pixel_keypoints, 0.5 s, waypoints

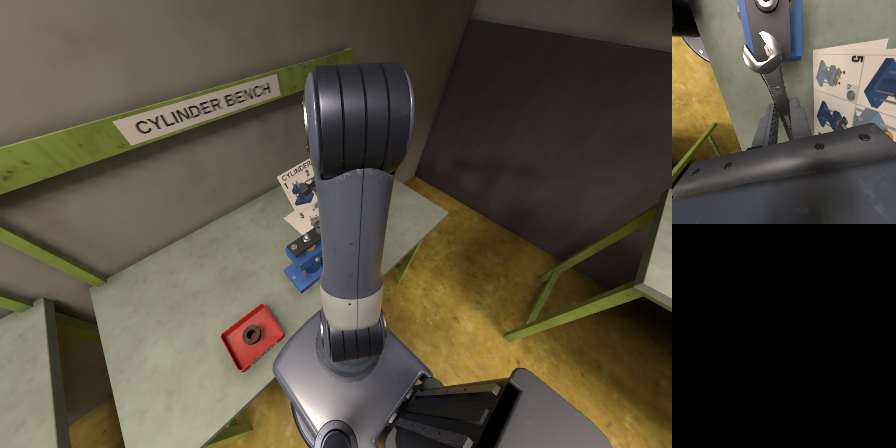R -13 -46 721, 0 62 78, -81 -45 36, 18. Base. Camera 780, 0 -62 -78

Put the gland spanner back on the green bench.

R448439417459482441452485415 B500500500
